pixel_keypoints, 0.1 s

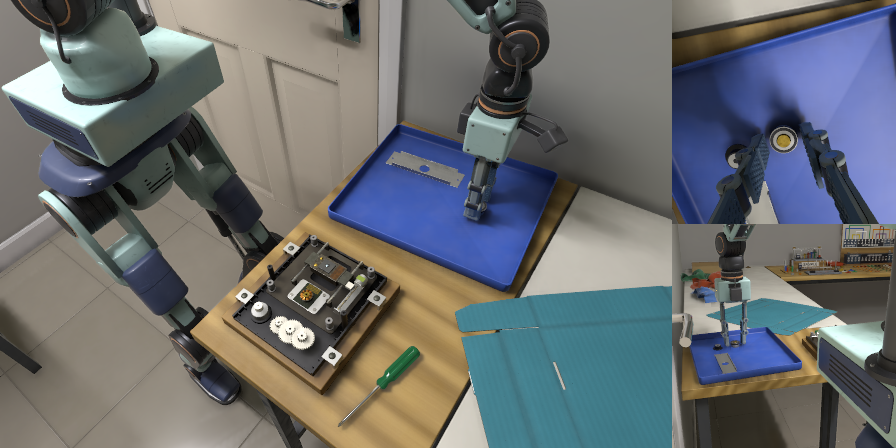R 238 -42 748, 7 66 75, -52 66 -53, 38. Base. Camera 585, -6 -65 -75

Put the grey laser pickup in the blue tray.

R656373495 B500500500
